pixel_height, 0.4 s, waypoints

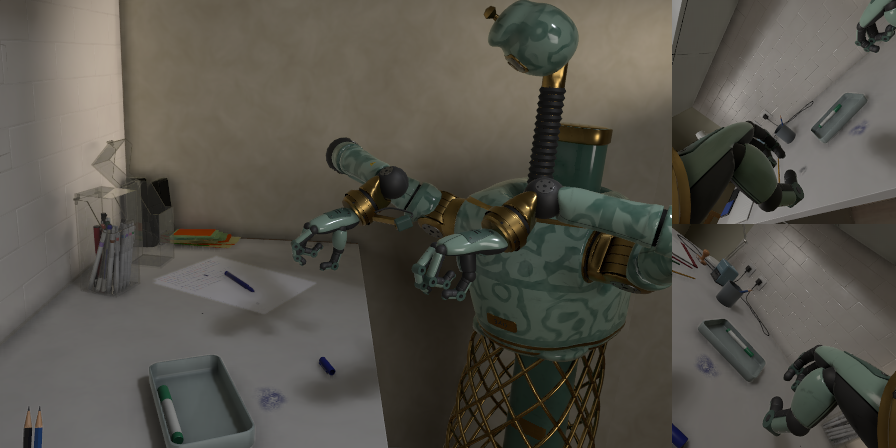R -24 339 943, -29 95 -12, -86 -32 -40, 15, tips 14 20 91, 14 59 92, 6 36 62. L 147 303 750, -31 94 -14, 86 34 37, 10, tips 14 -23 91, 15 -56 91, 5 -36 62. Camera 502, 1 27 96, 100 -5 0

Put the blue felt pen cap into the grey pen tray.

R327270173499502499499t500500500i499499500m500500500 L435298198500500500501t500500500i500499500m500500499
